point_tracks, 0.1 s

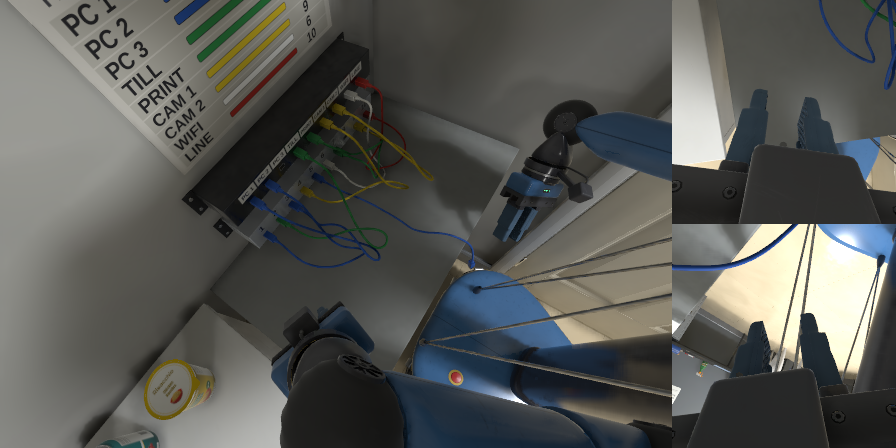R 354 19 628, -21 86 46, 92 1 40, 28. L -28 139 409, -14 6 99, 77 -62 15, 28. Base. Camera 1464, -13 -42 -90
0: (537.3, 178.0, 0.572)
1: (498.8, 232.2, 0.618)
2: (514.9, 232.1, 0.638)
10: (323.6, 360.5, 0.291)
11: (328.2, 314.6, 0.413)
12: (300.2, 338.5, 0.406)
base: (0.000, 0.000, 0.000)

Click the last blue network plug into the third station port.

0: (537.1, 202.2, 0.606)
1: (504.9, 255.1, 0.640)
2: (524.5, 257.4, 0.649)
10: (336.0, 386.9, 0.282)
11: (333.9, 330.7, 0.404)
12: (304.6, 354.6, 0.396)
